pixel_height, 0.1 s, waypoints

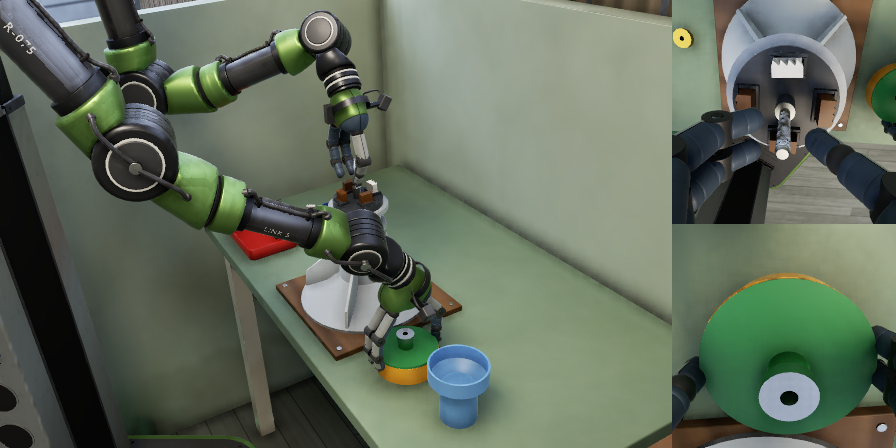R 61 716 883, 0 100 0, -89 0 -46, 100, tips 0 -57 145, 12 60 147, -12 60 147. L -12 482 1083, -2 100 2, 43 3 -90, 28, tips 0 23 146, 12 -22 146, -12 -22 146. Base. Camera 759, -4 47 88, 100 8 0

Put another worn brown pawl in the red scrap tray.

R406345045501500500485t500519500i500484501m500484501 L336177276498498499499t500499500i500500500m500500500 B500500500
